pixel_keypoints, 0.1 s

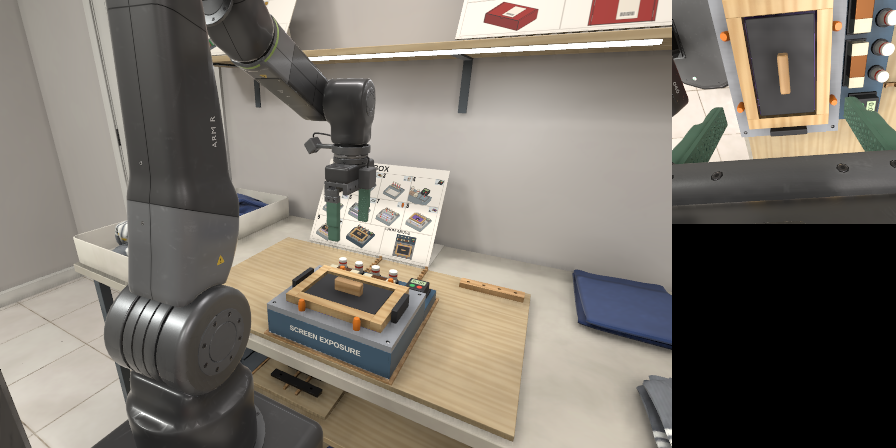R 27 0 691, 0 94 34, 49 -30 82, 110. Base. Camera 1286, 0 -94 -34

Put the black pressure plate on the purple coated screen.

R514403498496511497527482498 B500500500
